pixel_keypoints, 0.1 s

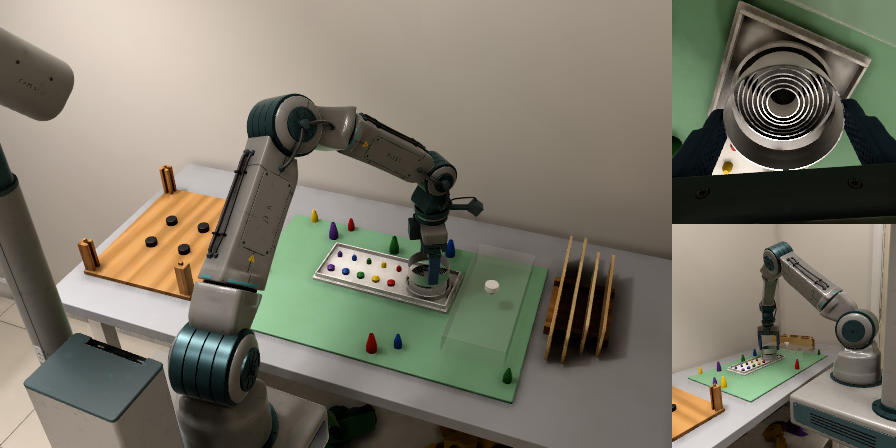R 196 84 1483, 4 81 59, 6 59 -81, 87. Base. Camera 1026, -4 -81 -59

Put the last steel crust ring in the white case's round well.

R594493503587540500595584505 B500500500
